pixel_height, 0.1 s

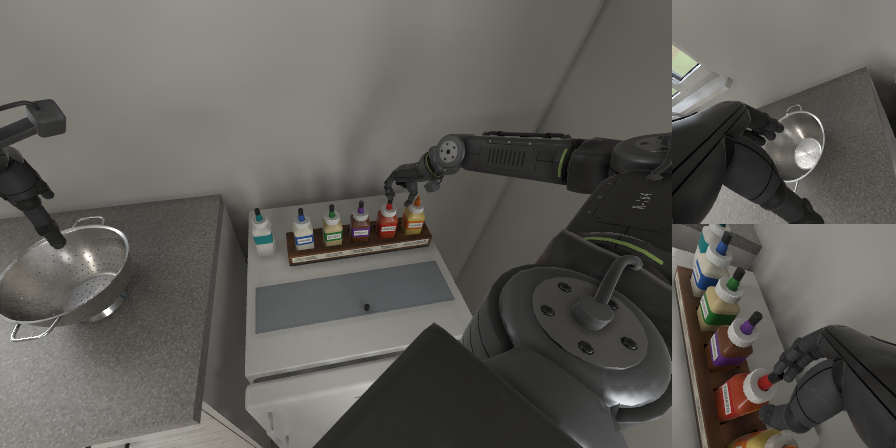R 159 508 563, -1 100 1, -77 -2 64, 31, tips 13 17 105, 20 60 104, 5 61 104, -9 34 55, -18 33 50. L -329 243 241, 0 100 0, 67 0 -75, 81, tips 13 10 103, 18 -89 104, 3 -90 105, -11 -90 102, -24 -88 86. Base. Head -42 47. Camera 691, 0 73 68, 100 0 0

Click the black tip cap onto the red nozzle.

R398197187499500499505t500500500i500505502m500504501r500500500l500500500 L049212447500500500500 B500500500 E500499
